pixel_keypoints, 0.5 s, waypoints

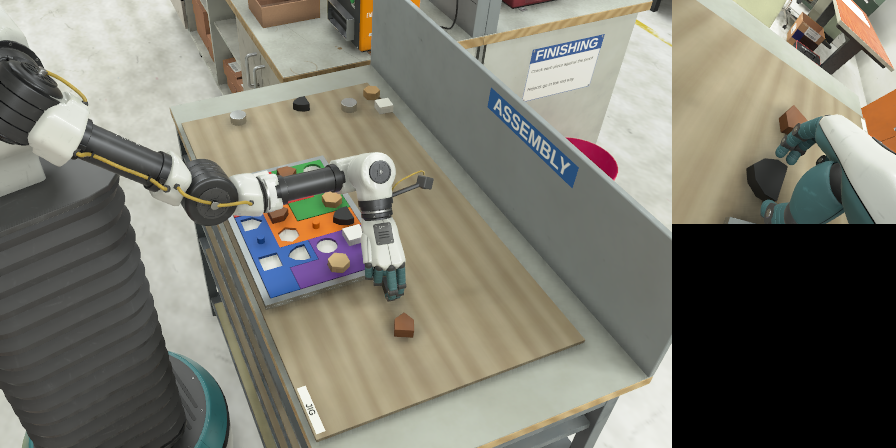R 103 113 1320, 0 73 68, 21 67 -71, 47, tips 15 16 125, 24 78 126, 7 78 125, -10 40 66, -22 39 59. Base. Camera 1021, 0 -73 -68

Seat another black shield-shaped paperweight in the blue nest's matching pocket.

R555522503548575497554600509t500504500i500491500m500495500r500500500l501500499 B500500500
